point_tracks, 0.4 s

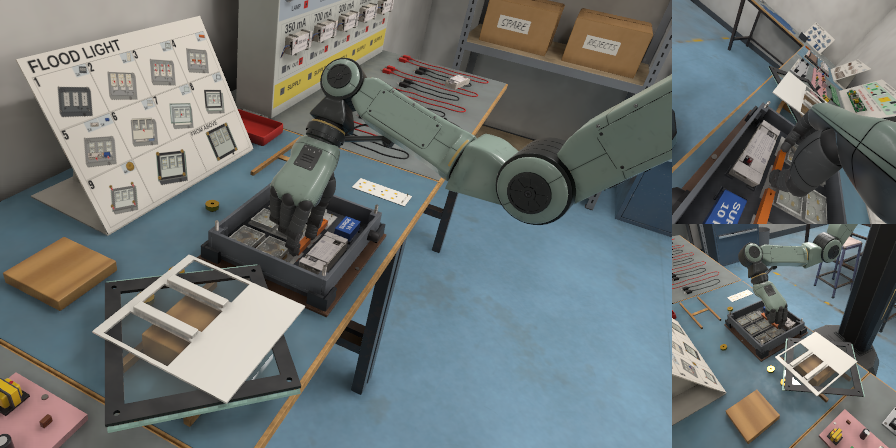R -55 25 892, -14 83 55, -46 43 -78, 20, tips 19 28 149, 20 83 150, 8 52 81, -13 49 73. Base. Camera 576, 13 -81 -57
0: (310.3, 175.2, 0.826)
1: (307.7, 232.6, 0.907)
2: (295.6, 243.6, 0.876)
3: (0.019, 0.028, 0.149)
4: (0.020, 0.083, 0.150)
5: (0.008, 0.052, 0.081)
6: (-0.013, 0.049, 0.073)
base: (0.000, 0.000, 0.000)

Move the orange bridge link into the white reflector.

0: (310.5, 173.0, 0.824)
1: (305.7, 232.7, 0.899)
2: (298.1, 239.6, 0.880)
3: (0.021, 0.054, 0.142)
4: (0.023, 0.060, 0.143)
5: (0.008, 0.053, 0.076)
6: (-0.014, 0.051, 0.068)
base: (0.000, 0.000, 0.001)
